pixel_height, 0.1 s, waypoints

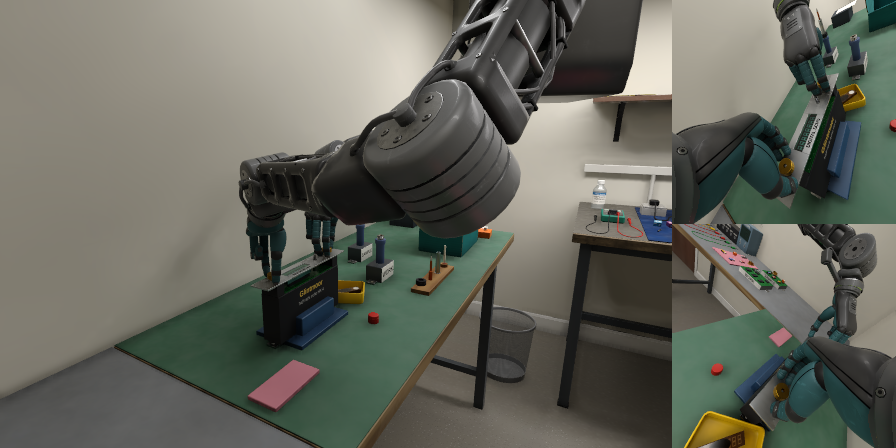R -24 280 888, 0 100 0, -29 0 -96, 33, tips 15 23 125, 24 71 125, 7 71 125, -10 40 66. L -124 280 730, 0 100 -1, 31 -1 -95, 33, tips 15 -23 124, 24 -71 125, 6 -71 125, -10 -41 66. Base. Camera 432, 0 24 97, 100 1 0

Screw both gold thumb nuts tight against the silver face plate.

R325246153499432500488t500506500i500495500m500494500r500500500 L273272152500435501490t500495500i500504500m500506500r501500500 B500500500
